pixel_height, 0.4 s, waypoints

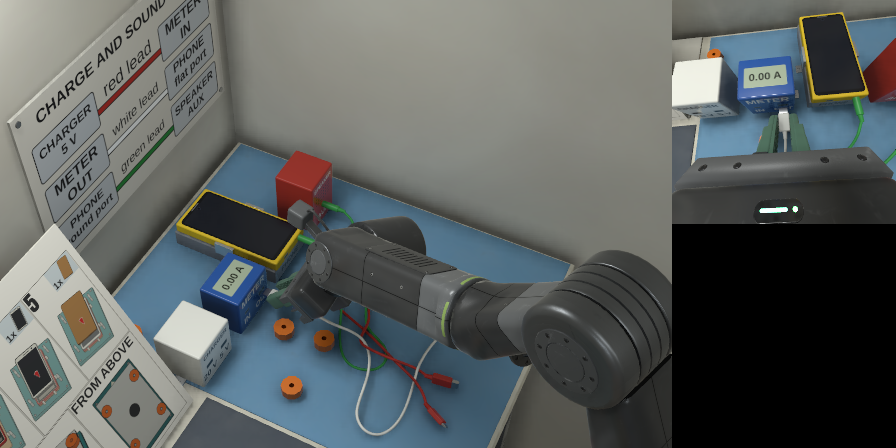R -71 1041 802, -58 76 31, 47 0 88, 15. Camera 1089, 0 75 66, 100 0 0

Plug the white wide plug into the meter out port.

R271288049500500500493
